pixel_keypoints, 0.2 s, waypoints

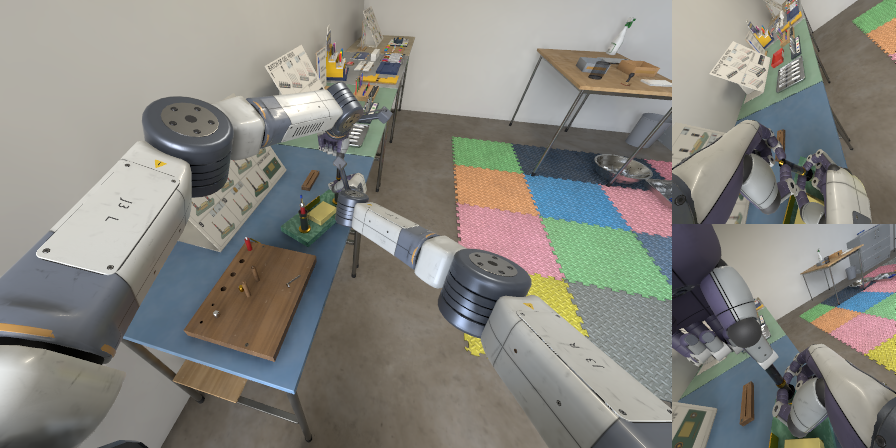R 4 -127 822, -56 -17 81, 78 -43 45, 0, tips 18 35 107, 19 55 108, 7 45 62, -10 43 56, -22 42 51. L 7 -172 771, -3 72 69, 13 69 -71, 1, tips 18 -34 106, 19 -57 108, 7 -43 71, -10 -40 62, -21 -39 56. Head 12 44. Camera 1348, 0 -72 -69

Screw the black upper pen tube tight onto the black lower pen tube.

R526439499499437502502435497t502516492i504484488m500499501r500500500l501499500 L503346503501410507503406498t501487493i503513491m500500496r500499496l501499497
